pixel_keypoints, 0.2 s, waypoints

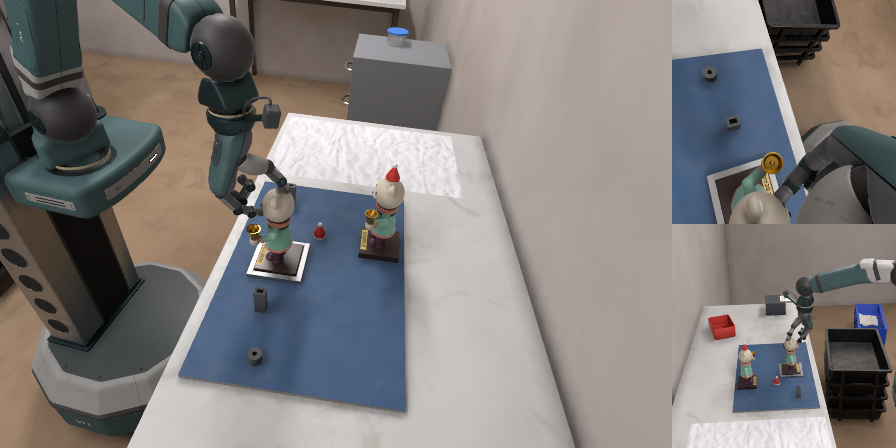R -111 -34 642, 51 47 72, -75 65 11, 29, tips 15 10 124, 16 65 124, 6 45 63. Camera 554, 7 -75 -66

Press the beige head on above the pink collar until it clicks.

R377412512438466514423487511t502538492i503479492m500500500
